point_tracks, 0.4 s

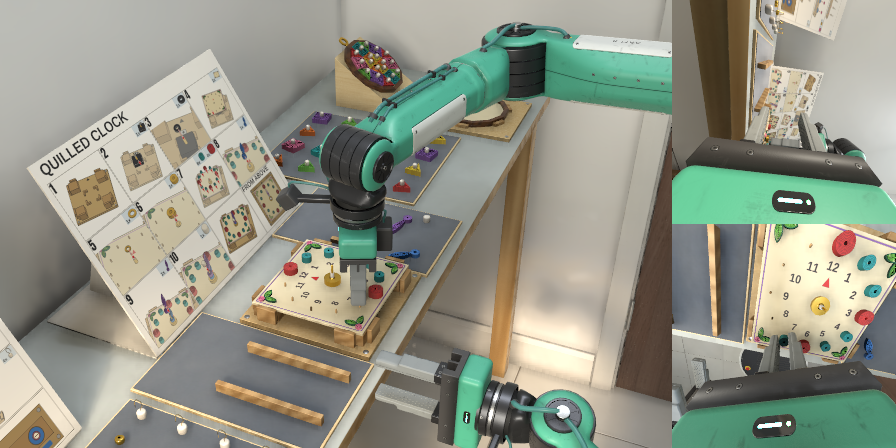R 31 92 1143, 2 83 55, 2 -55 83, 14. L 62 184 1004, -91 -21 36, -2 -83 -56, 44. Base. Camera 768, -3 -83 -55
0: (356.6, 216.9, 1.077)
1: (357.4, 298.1, 1.129)
2: (357.3, 282.8, 1.157)
10: (483.2, 405.5, 0.961)
11: (386.5, 356.6, 0.986)
12: (385.8, 395.4, 1.022)
base: (0.000, 0.000, 0.000)

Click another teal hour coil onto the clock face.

0: (356.9, 218.3, 1.079)
1: (357.6, 296.2, 1.137)
2: (357.5, 287.2, 1.153)
10: (483.3, 405.8, 0.961)
11: (386.5, 356.8, 0.986)
12: (385.8, 395.7, 1.021)
